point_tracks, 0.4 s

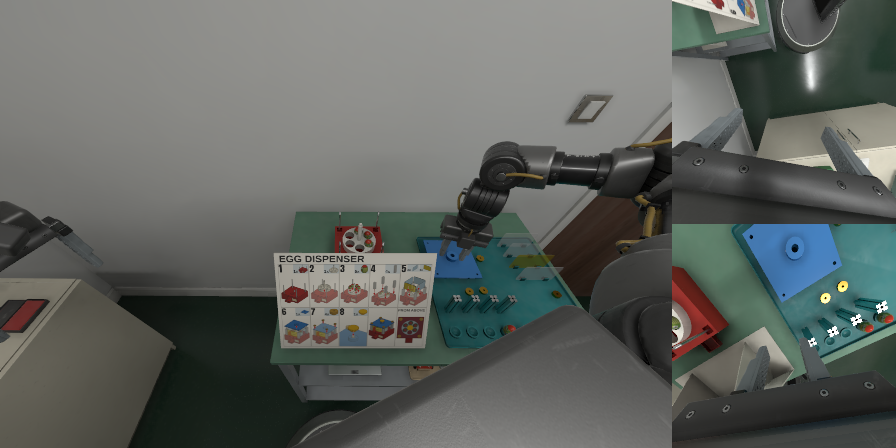R 330 83 696, 0 69 73, 95 23 -21, 42. L -403 96 343, 0 69 73, -39 67 -63, 110. Base. Camera 776, 0 -69 -73
0: (468.1, 223.5, 0.609)
1: (439.9, 249.7, 0.703)
2: (463.0, 255.2, 0.690)
10: (-51.0, 235.5, 0.256)
11: (-12.8, 336.0, 0.302)
12: (93.9, 256.2, 0.385)
base: (0.000, 0.000, 0.000)

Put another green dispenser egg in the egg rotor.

0: (502.9, 252.5, 0.597)
1: (469.9, 272.6, 0.697)
2: (493.3, 284.4, 0.671)
10: (-50.7, 235.4, 0.256)
11: (-12.6, 335.9, 0.302)
12: (93.9, 256.1, 0.385)
